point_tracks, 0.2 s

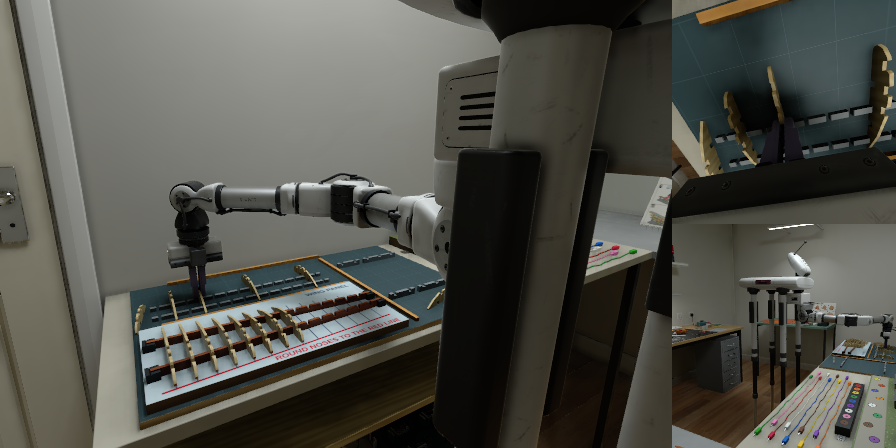R -321 157 845, 0 97 24, 86 -12 49, 4. Base. Camera 388, 0 -97 -24
0: (193.2, 240.9, 0.817)
1: (192.6, 291.1, 0.840)
2: (203.2, 288.9, 0.851)
base: (0.000, 0.000, 0.000)

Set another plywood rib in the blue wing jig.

0: (192.9, 237.6, 0.815)
1: (193.2, 287.8, 0.839)
2: (202.1, 286.1, 0.849)
